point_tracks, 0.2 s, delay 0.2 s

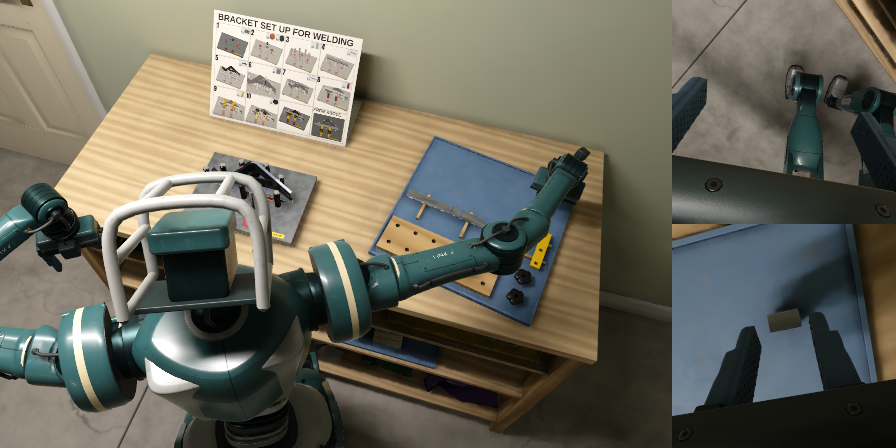R 549 -71 1406, 16 23 96, 88 40 -24, 38. L -543 75 1187, -1 54 84, 96 -24 17, 110. Base. Camera 1200, 1 -54 -84
0: (558.8, 181.6, 1.290)
1: (536.8, 191.2, 1.413)
2: (558.7, 200.0, 1.399)
10: (63.1, 228.1, 1.086)
11: (116.2, 250.2, 1.197)
12: (54.5, 265.1, 1.176)
base: (0.000, 0.000, 0.000)

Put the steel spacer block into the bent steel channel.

0: (556.5, 184.6, 1.314)
1: (535.1, 193.8, 1.436)
2: (556.7, 202.4, 1.422)
10: (63.2, 228.0, 1.086)
11: (116.2, 250.1, 1.198)
12: (54.5, 265.0, 1.176)
